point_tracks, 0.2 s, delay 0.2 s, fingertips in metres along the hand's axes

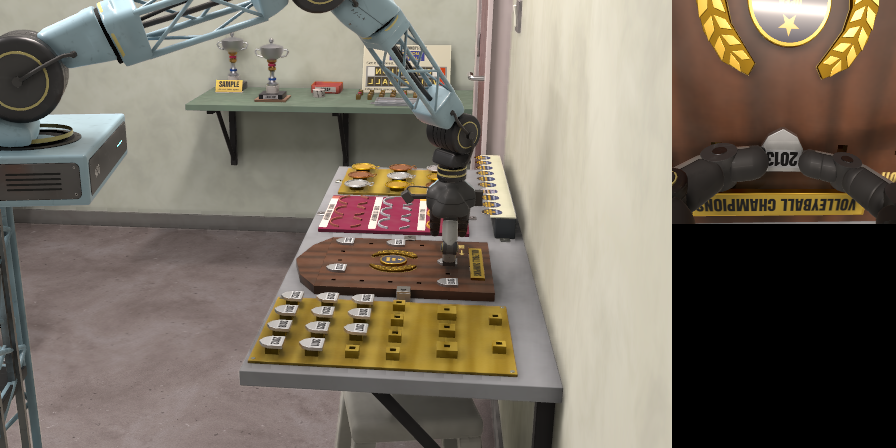R 239 71 1821, 1 93 36, 12 -36 93, 23, tips 0 -25 158, 30 124 158, 0 22 161, -30 124 158. Base. Camera 651, 0 -95 -30
0: (449.6, 203.5, 1.778)
1: (447.6, 260.7, 1.801)
2: (447.5, 252.7, 1.841)
3 thumb: (0.000, -0.025, 0.158)
4 index: (0.030, 0.124, 0.158)
5 middle: (0.000, 0.022, 0.161)
6 ring: (-0.030, 0.124, 0.158)
base: (0.000, 0.000, 0.000)

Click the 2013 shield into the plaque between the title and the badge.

0: (450.0, 204.6, 1.778)
1: (448.0, 261.0, 1.805)
2: (447.9, 254.7, 1.836)
3 thumb: (0.000, -0.020, 0.157)
4 index: (0.030, 0.125, 0.157)
5 middle: (0.000, 0.016, 0.161)
6 ring: (-0.030, 0.125, 0.156)
